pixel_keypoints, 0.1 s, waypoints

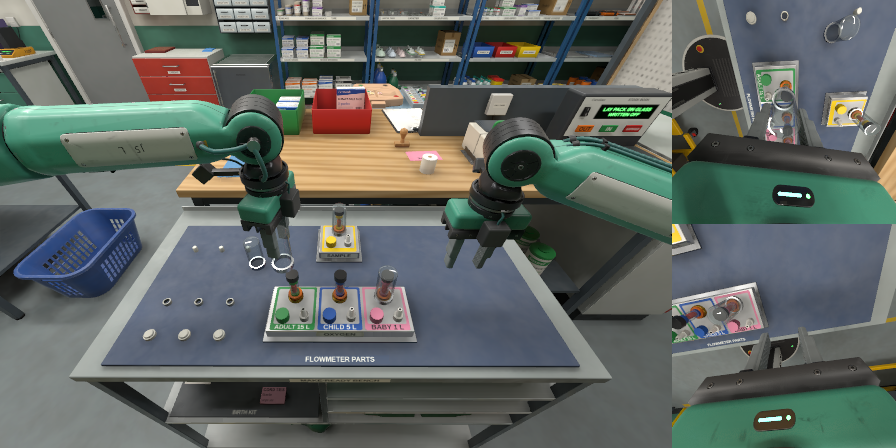R 232 65 480, -1 76 65, 100 1 0, 42. L -104 33 484, 0 75 66, 22 -65 73, 39. Base. Head 0 41. Camera 569, 0 -75 -66

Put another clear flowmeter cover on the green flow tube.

R651473500609552500643553500 L437441501450508499444539507 B500499500 E499500
